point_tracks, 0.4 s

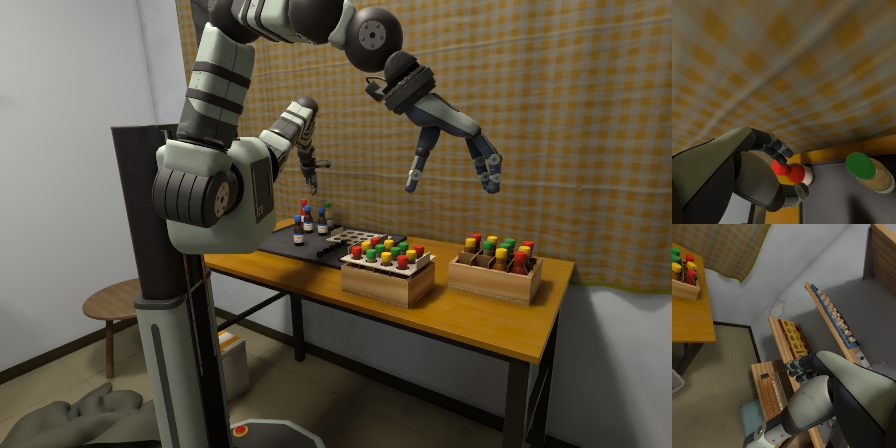R 148 -52 512, 4 96 27, 99 -1 -11, 81, tips 13 -10 103, 18 89 104, 3 90 105, -11 90 102. L -96 -138 1677, 5 96 26, 1 26 -97, 34, tips 13 -16 104, 20 -62 105, 5 -63 105, -8 -34 55. Base. Camera 472, -4 -96 -27
0: (452.1, 86.2, 0.480)
1: (409.3, 184.3, 0.517)
2: (488.5, 182.5, 0.507)
3: (0.013, -0.010, 0.103)
4: (0.018, 0.089, 0.104)
5: (0.003, 0.090, 0.105)
6: (-0.011, 0.090, 0.102)
10: (310.6, 162.5, 1.646)
11: (312.3, 191.9, 1.651)
12: (312.8, 189.6, 1.703)
13: (0.013, -0.016, 0.104)
14: (0.020, -0.062, 0.105)
15: (0.005, -0.063, 0.105)
16: (-0.008, -0.034, 0.055)
base: (0.000, 0.000, 0.000)

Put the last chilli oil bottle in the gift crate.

0: (451.9, 86.1, 0.480)
1: (409.3, 184.2, 0.518)
2: (488.4, 182.4, 0.507)
10: (300.2, 164.2, 1.708)
11: (302.6, 192.4, 1.714)
12: (301.8, 190.3, 1.765)
